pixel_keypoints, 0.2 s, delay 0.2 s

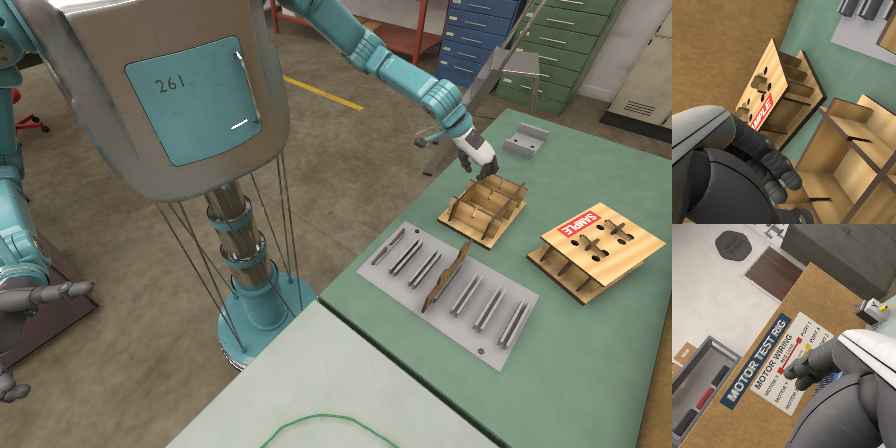R -333 126 381, 96 2 -27, -19 76 -62, 96, tips 15 -12 123, 21 106 124, 4 106 125. L 358 -136 846, 31 37 88, -72 -51 47, 17, tips 15 -31 124, 21 -63 126, 4 -63 125. Base. Camera 1587, -2 -67 -74

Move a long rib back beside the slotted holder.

R148645500248596500175740500 L635401545626433539638442540t500500500m500501500 B500500500
